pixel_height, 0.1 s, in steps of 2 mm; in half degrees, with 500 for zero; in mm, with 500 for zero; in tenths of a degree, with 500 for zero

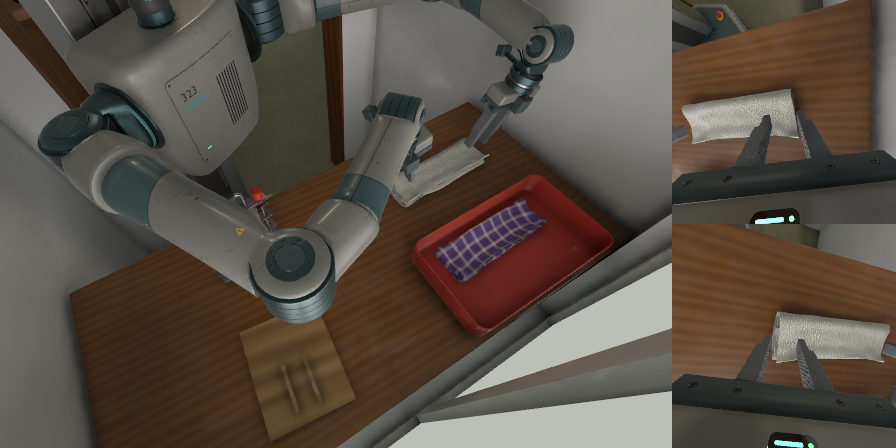R 134 669 520, 14 97 20, 84 -22 49, 44. L 346 669 654, -24 97 -3, 84 22 50, 44. Base. Camera 1527, -3 86 52, 100 3 0

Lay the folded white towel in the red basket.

R399181429500501500500 L476139429500499500500 B500500500
